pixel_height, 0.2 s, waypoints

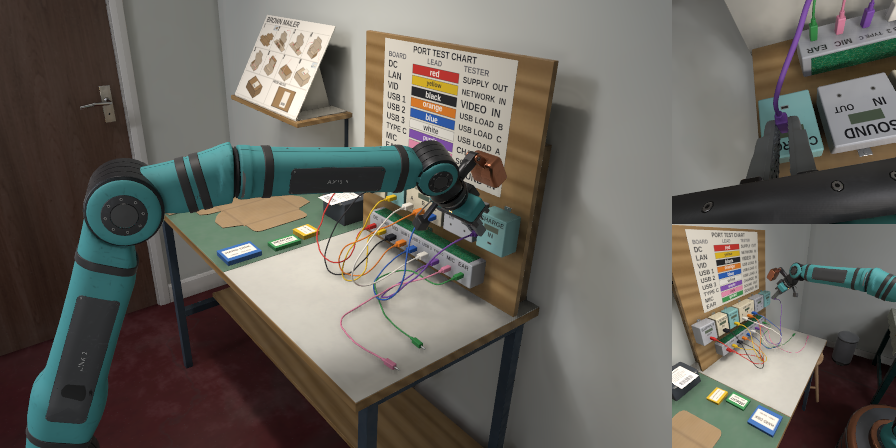R 300 539 1086, 54 75 37, -57 0 82, 11. Base. Camera 781, 0 44 90, 100 1 0

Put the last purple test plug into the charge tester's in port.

R477235219500501500489 B500500500
